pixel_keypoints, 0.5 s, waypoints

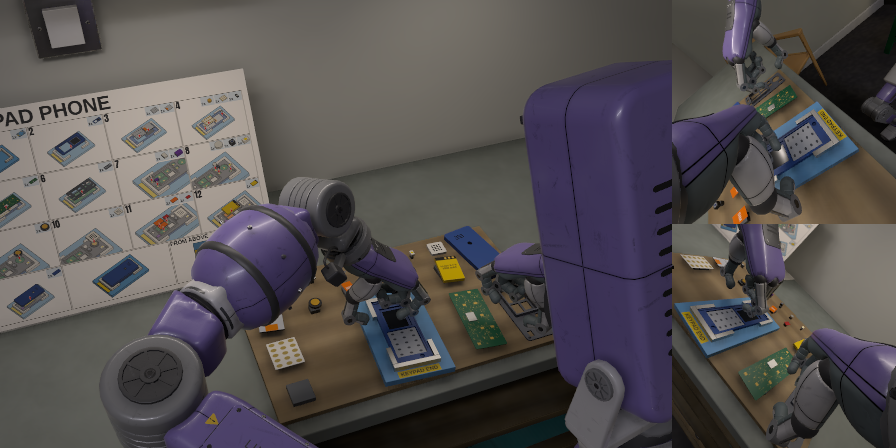R 238 124 984, 0 78 63, -65 -48 59, 26, tips 16 19 107, 16 75 108, 6 44 75, -10 40 66. L 62 134 987, -10 79 60, -96 9 -28, 24, tips 16 -20 107, 16 -74 108, 6 -44 74, -10 -40 66. Base. Camera 761, 0 -78 -63

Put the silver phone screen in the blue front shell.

R687534500685646501661621498t500500500i500500500m500500500r500500500 L444528506432629511460624505t500498500i500502500m500500501r500500501 B500500500
